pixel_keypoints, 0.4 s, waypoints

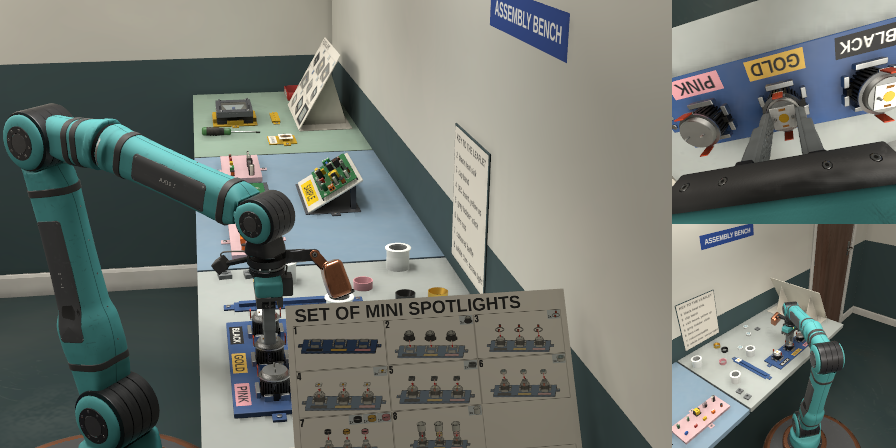R -122 199 1850, 1 95 33, -13 -32 94, 29. Base. Camera 858, -1 -95 -33

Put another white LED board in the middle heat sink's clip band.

R431567499434669496432649502 B500500500
